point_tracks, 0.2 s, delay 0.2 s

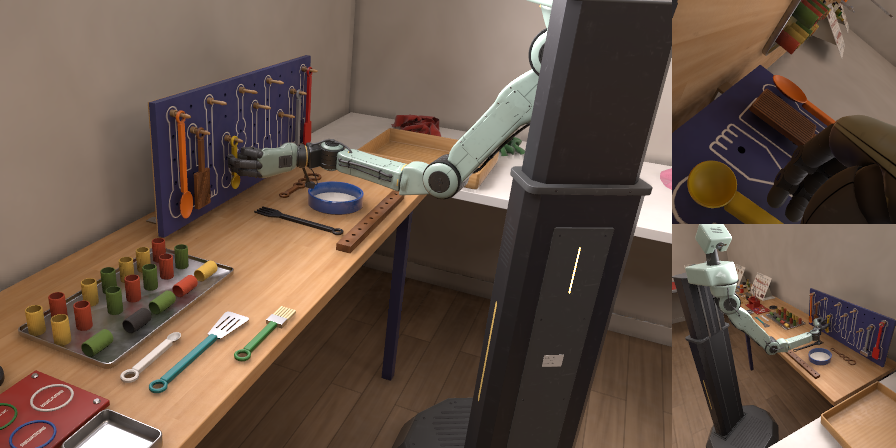R -274 -180 1769, -91 -22 35, -41 36 -84, 28, tips 19 33 148, 31 80 150, 8 80 150, -13 48 79. Base. Camera 744, 5 -91 -42
0: (274.9, 166.5, 1.727)
1: (241.8, 156.2, 1.789)
2: (232.6, 161.0, 1.749)
3: (0.019, 0.033, 0.148)
4: (0.031, 0.080, 0.150)
5: (0.008, 0.080, 0.150)
6: (-0.013, 0.048, 0.079)
base: (0.000, 0.000, 0.000)

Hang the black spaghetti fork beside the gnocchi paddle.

0: (288.6, 168.5, 1.712)
1: (254.5, 159.0, 1.774)
2: (245.6, 163.9, 1.734)
6: (-0.013, 0.049, 0.079)
